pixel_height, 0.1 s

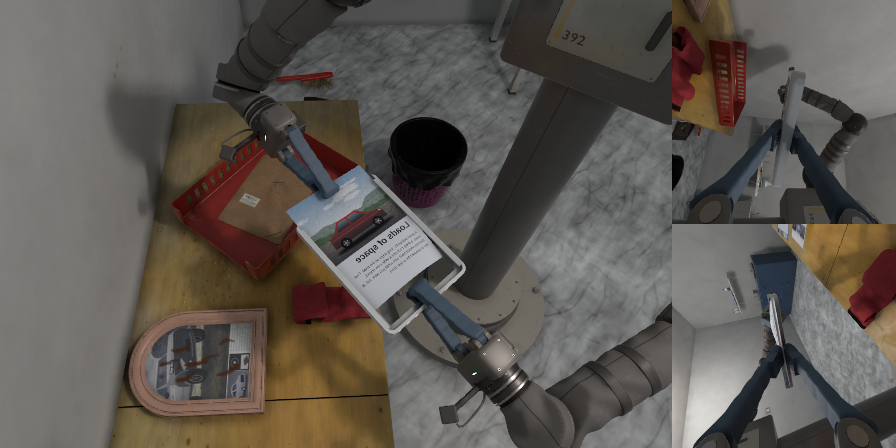R -5 638 486, 63 27 -72, -17 96 21, 1. L 138 671 320, -64 -11 76, 7 -99 -9, 1. Camera 901, 1 83 55, 100 -1 0

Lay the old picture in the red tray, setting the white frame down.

R323185266500500500499 L418290230501500500499
